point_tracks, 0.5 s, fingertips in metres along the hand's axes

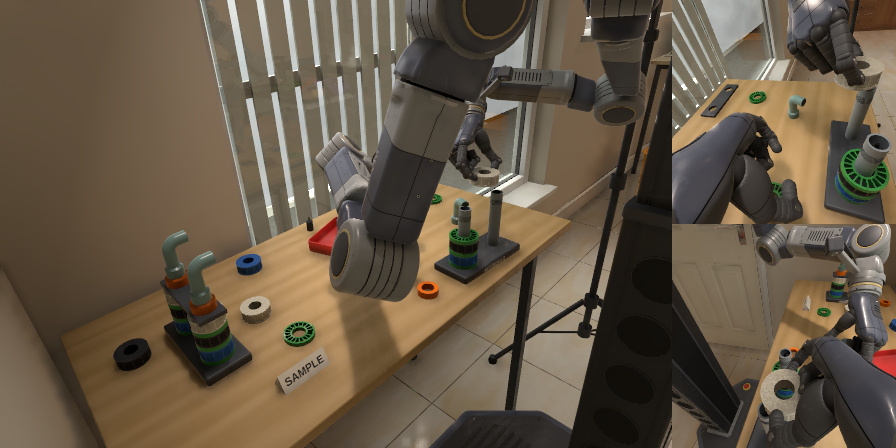R 311 -101 891, 42 90 -8, -81 34 -47, 31, tips 15 16 112, 15 79 113, 6 45 63, -10 43 56, -22 42 51. L 170 -19 916, 56 79 26, -32 49 -81, 21, tips 17 -22 107, 16 -73 108, 6 -43 74, -10 -40 66, -21 -39 59. Base. Camera 534, -9 -88 -46
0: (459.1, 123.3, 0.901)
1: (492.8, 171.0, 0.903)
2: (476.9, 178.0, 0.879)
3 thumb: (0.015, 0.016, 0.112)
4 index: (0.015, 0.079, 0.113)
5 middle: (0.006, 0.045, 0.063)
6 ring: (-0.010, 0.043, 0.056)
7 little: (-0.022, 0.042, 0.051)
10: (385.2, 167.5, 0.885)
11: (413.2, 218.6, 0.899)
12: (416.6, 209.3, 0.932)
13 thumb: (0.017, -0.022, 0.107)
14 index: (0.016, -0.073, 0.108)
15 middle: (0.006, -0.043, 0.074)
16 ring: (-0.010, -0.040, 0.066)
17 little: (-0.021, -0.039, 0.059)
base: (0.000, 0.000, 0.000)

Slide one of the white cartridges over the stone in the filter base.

0: (438.0, 139.6, 0.844)
1: (472.7, 190.6, 0.847)
2: (461.8, 196.5, 0.828)
3 thumb: (0.016, 0.025, 0.110)
4 index: (0.016, 0.070, 0.111)
6 ring: (-0.010, 0.044, 0.055)
7 little: (-0.021, 0.041, 0.052)
10: (347.4, 167.2, 0.939)
11: (367.8, 215.8, 0.975)
12: (367.9, 209.0, 1.004)
13 thumb: (0.017, -0.024, 0.106)
14 index: (0.017, -0.067, 0.107)
15 middle: (0.006, -0.043, 0.073)
16 ring: (-0.010, -0.040, 0.065)
